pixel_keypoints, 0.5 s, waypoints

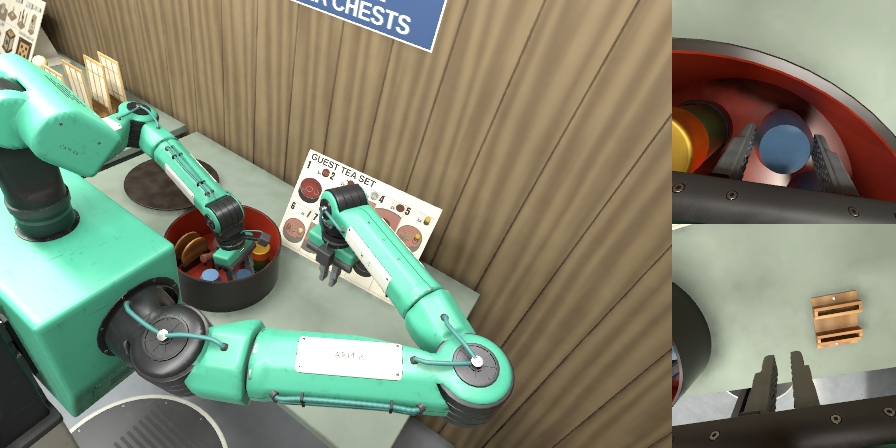R -17 117 933, -15 74 66, 81 48 -35, 15. L -245 146 1121, 9 81 58, -42 56 -72, 56. Base. Camera 929, 15 -74 -66

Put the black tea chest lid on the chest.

R500520500485572500498584500 L397517485397588482416556490 B500500500
